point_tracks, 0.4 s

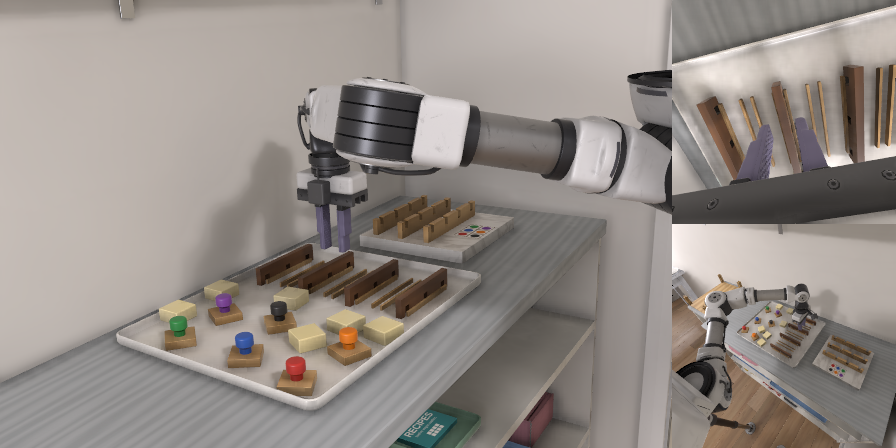R -2 31 1176, 6 96 29, 81 13 -57, 27. Base. Camera 435, -6 -95 -29
0: (329.8, 171.4, 1.141)
1: (322.7, 239.6, 1.190)
2: (345.5, 243.6, 1.163)
base: (0.000, 0.000, 0.000)

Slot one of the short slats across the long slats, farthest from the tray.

0: (330.8, 190.1, 1.150)
1: (330.2, 258.2, 1.191)
2: (339.8, 260.1, 1.179)
